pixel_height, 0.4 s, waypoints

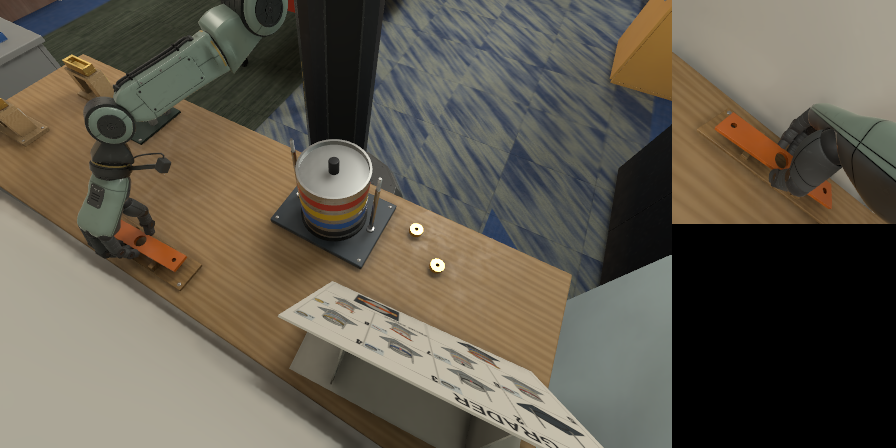R -436 613 311, 0 100 0, -44 0 -90, 35, tips 20 29 149, 28 83 150, 5 83 150, -16 82 145. Base. Camera 656, 0 87 50, 100 0 0

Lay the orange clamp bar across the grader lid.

R131233070500501500485t500516496i500490498m500496499r500496499 B500500499
